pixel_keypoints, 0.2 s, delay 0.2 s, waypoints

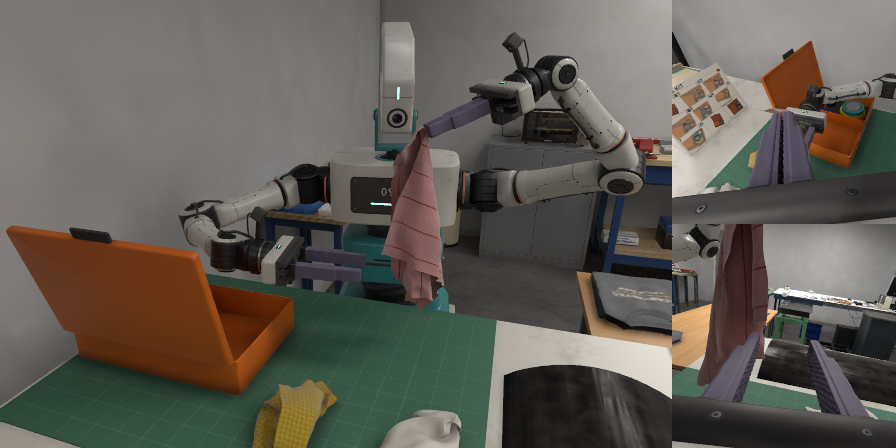R 39 80 909, 98 9 -18, -20 34 -92, 56. L 174 -171 877, -90 42 -11, -27 -33 90, 2. Base. Camera 629, -1 -94 -34

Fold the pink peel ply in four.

R457537482519529505522550514 L653318501593355503599358498 B500500500
